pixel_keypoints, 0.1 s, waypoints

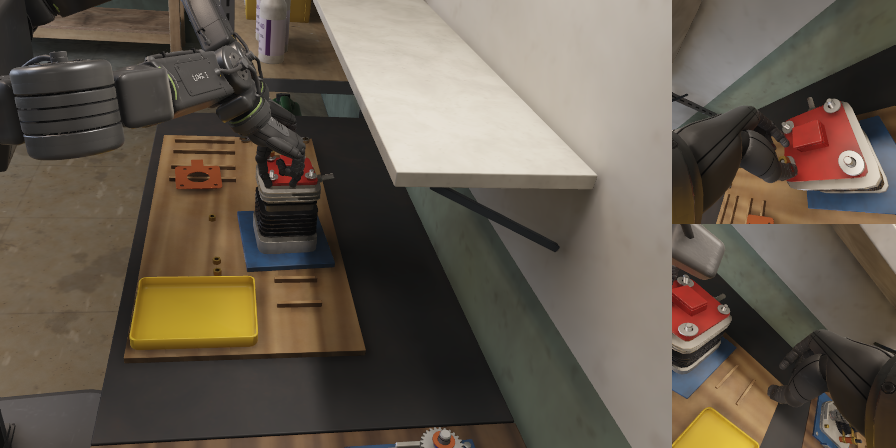R -88 -69 1020, -10 84 54, 97 -4 23, 15, tips 12 20 104, 13 59 105, 6 36 62, -8 34 56, -18 33 50. L -112 -137 1218, -10 83 54, -79 26 -55, 14, tips 7 -19 105, 13 -55 105, 5 -36 62, -8 -34 55, -18 -33 50. Base. Camera 751, 10 -84 -54

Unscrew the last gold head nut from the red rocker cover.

R449332498434437498456436499t500500500i500500500m500499499r500500500l500500500 L428300504419390506432385503t507496500i499501500m500500500r500500500l500500500 B500500499
